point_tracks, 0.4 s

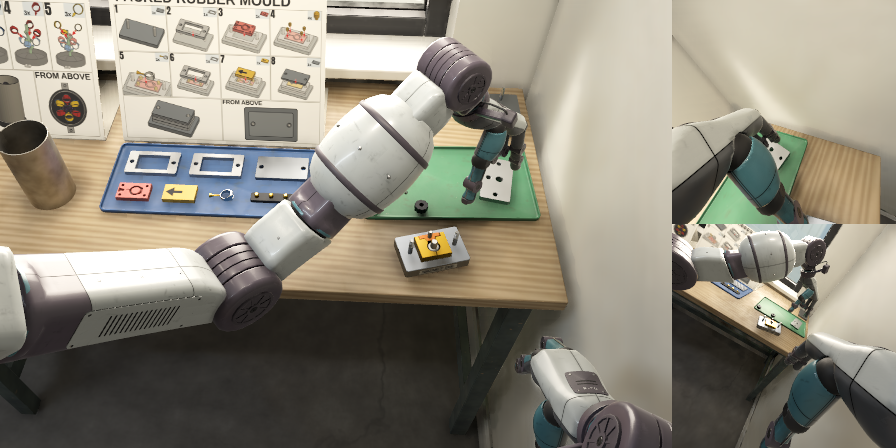R 246 241 750, -1 61 79, 10 -79 60, 119, tips 21 -14 152, 30 130 154, 6 130 155. L 274 -81 1057, 3 80 60, -72 44 -54, 85, tips 22 14 151, 22 -129 153, 9 -54 93. Base. Camera 916, 1 -61 -79
0: (564.9, 379.0, 0.655)
1: (540.6, 476.8, 0.708)
2: (529.1, 365.6, 0.792)
3: (0.021, -0.014, 0.152)
4: (0.030, 0.130, 0.154)
5: (0.006, 0.130, 0.155)
10: (501.7, 114.1, 0.985)
11: (474.8, 188.8, 1.029)
12: (509.5, 164.8, 1.086)
13: (0.022, 0.014, 0.151)
14: (0.022, -0.129, 0.153)
15: (0.009, -0.054, 0.093)
base: (0.000, 0.000, 0.000)

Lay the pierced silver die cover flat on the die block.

0: (565.2, 378.9, 0.654)
1: (540.9, 476.8, 0.708)
2: (529.4, 365.5, 0.792)
10: (524.2, 116.5, 0.981)
11: (499.0, 191.4, 1.030)
12: (523.1, 161.0, 1.093)
14: (0.021, -0.129, 0.153)
15: (0.009, -0.055, 0.092)
